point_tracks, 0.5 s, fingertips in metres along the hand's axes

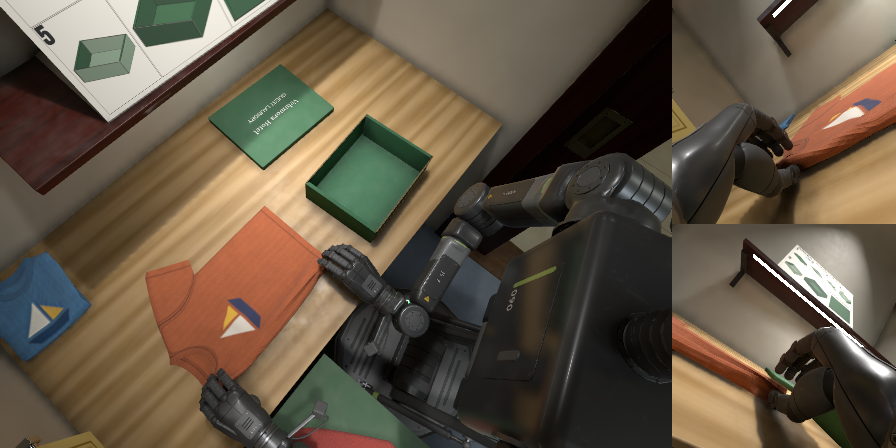R -21 94 849, -71 -33 62, -34 -60 -72, 22, tips 15 28 124, 21 64 125, 4 64 125, -13 64 122, -27 67 109. L -226 320 755, -58 -18 79, 50 69 53, 20, tips 16 -29 124, 21 -64 126, 4 -64 125, -13 -64 122, -28 -66 109. Base. Camera 857, 6 -35 -93
0: (365.5, 286.6, 0.775)
1: (328.9, 268.3, 0.864)
2: (322.4, 258.8, 0.834)
3 thumb: (0.015, 0.028, 0.124)
4 index: (0.021, 0.064, 0.125)
5 middle: (0.004, 0.064, 0.125)
6 ring: (-0.013, 0.064, 0.122)
7 little: (-0.027, 0.067, 0.109)
10: (248.2, 414.0, 0.660)
11: (231.2, 383.7, 0.766)
12: (218.4, 374.7, 0.744)
13 thumb: (0.016, -0.029, 0.124)
14 index: (0.021, -0.064, 0.126)
15 middle: (0.004, -0.064, 0.125)
16 ring: (-0.013, -0.064, 0.122)
17 little: (-0.028, -0.066, 0.109)
base: (0.000, 0.000, 0.000)

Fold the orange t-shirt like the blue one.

0: (372.3, 291.0, 0.762)
1: (336.1, 274.3, 0.857)
2: (328.0, 262.9, 0.823)
3 thumb: (0.015, 0.025, 0.125)
4 index: (0.021, 0.069, 0.125)
5 middle: (0.004, 0.069, 0.125)
6 ring: (-0.013, 0.070, 0.122)
7 little: (-0.027, 0.071, 0.109)
10: (251.2, 417.8, 0.653)
11: (236.2, 388.3, 0.762)
12: (220.0, 376.9, 0.736)
13 thumb: (0.015, -0.024, 0.124)
14 index: (0.021, -0.069, 0.125)
15 middle: (0.004, -0.069, 0.125)
16 ring: (-0.013, -0.069, 0.122)
17 little: (-0.028, -0.071, 0.109)
